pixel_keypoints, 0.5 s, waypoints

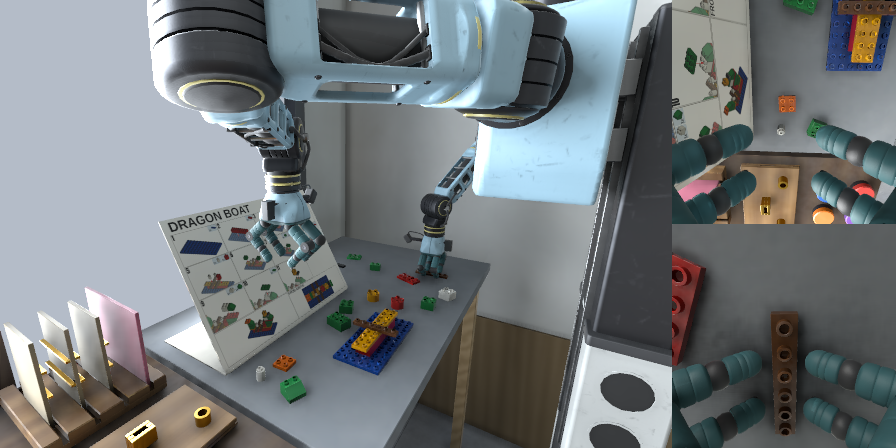R 290 161 1041, 1 97 26, 49 -23 84, 26, tips 19 -21 109, 19 21 109, -19 21 109, -19 -21 109. L -89 72 618, 0 97 26, 85 13 -50, 38, tips 19 27 112, 19 -27 112, -19 -27 112, -19 27 112. Base. Camera 421, 0 -97 -26

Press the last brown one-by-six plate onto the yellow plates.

R596521500593580507594574494t500509500i500491500m500491500r500509500 L447460500462563502439554498t500500500i500499500m500500500r500500500 B500500500
